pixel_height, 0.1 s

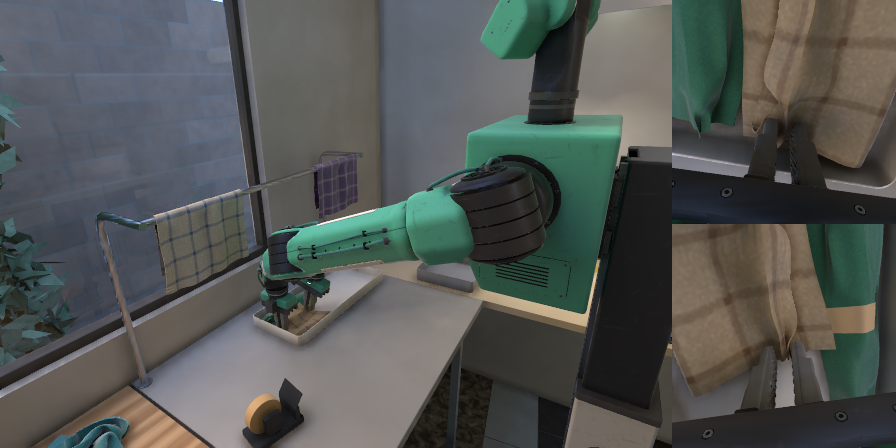R -130 699 1119, -21 97 12, -79 -24 56, 14. L -208 703 1009, 1 100 3, 82 1 -58, 12. Base. Camera 730, -2 34 94, 100 5 0

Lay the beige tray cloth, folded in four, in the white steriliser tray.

R307304030500500500506 L281325026500500500507 B500500500
